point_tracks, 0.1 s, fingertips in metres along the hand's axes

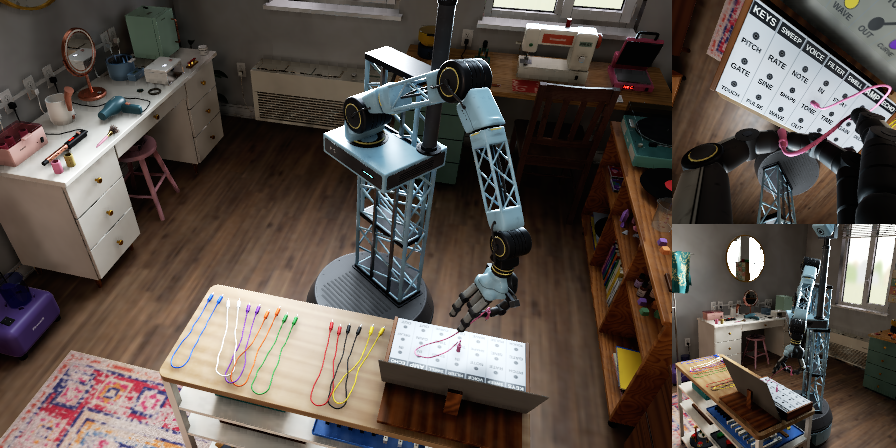R 453 273 1599, -6 80 60, -97 9 -21, 5, tips 0 -17 157, 30 94 177, 0 12 159, -30 94 176. Base. Camera 1410, 0 -77 -63
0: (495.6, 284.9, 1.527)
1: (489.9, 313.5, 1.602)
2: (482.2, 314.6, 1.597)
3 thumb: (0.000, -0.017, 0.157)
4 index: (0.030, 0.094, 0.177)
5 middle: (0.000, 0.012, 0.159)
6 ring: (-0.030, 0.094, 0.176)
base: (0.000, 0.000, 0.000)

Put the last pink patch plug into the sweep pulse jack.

0: (509.3, 290.5, 1.529)
1: (502.5, 319.3, 1.602)
2: (496.4, 320.1, 1.598)
3 thumb: (0.000, 0.002, 0.145)
5 middle: (0.000, -0.018, 0.138)
